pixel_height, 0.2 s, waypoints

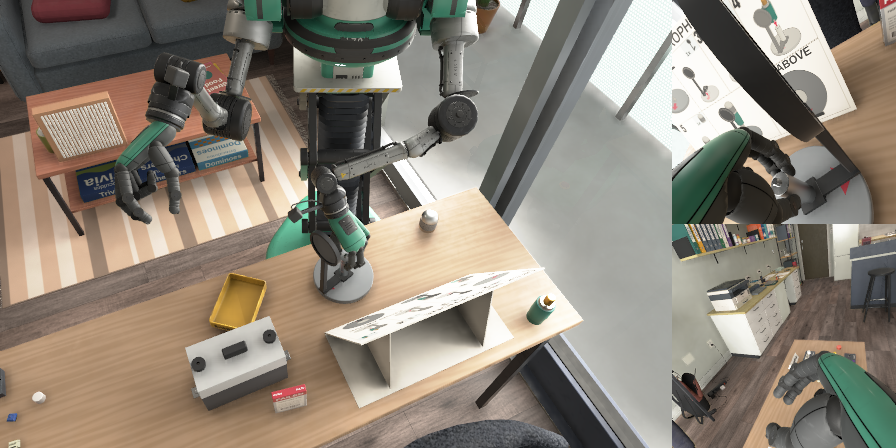R -248 613 472, 34 66 -67, -89 -1 -46, 27, tips 15 26 125, 24 67 126, 7 68 126, -10 40 66, -21 39 59. L 67 1025 651, -1 100 0, -68 -1 74, 18, tips 15 -30 124, 23 -63 125, 6 -63 125, -10 -40 61, -21 -40 55. Base. Camera 1109, 4 80 60, 100 -4 0

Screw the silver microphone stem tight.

R158210496500500500501t500500500m500501500r500500500l500500500 L344259086500556500485t501487496i499506498m500506498r500500498l500501499 B500500500
